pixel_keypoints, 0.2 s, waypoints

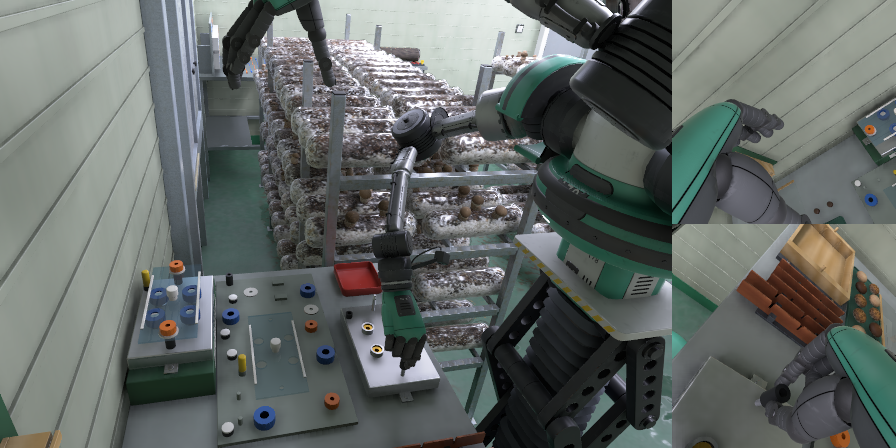R 135 260 874, -6 88 48, 23 48 -85, 4, tips 15 33 124, 16 60 126, 7 45 62, -10 42 56, -22 41 51. L -66 -183 559, -6 87 48, 97 -6 22, 96, tips 15 12 123, 21 -106 124, 4 -106 125, -13 -107 122, -28 -104 102. Base. Camera 720, 6 -87 -48

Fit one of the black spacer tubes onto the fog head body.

R577628503566696500569706506t501511496i502489496m500500500r500500500l501500500 L447126500 B500500500
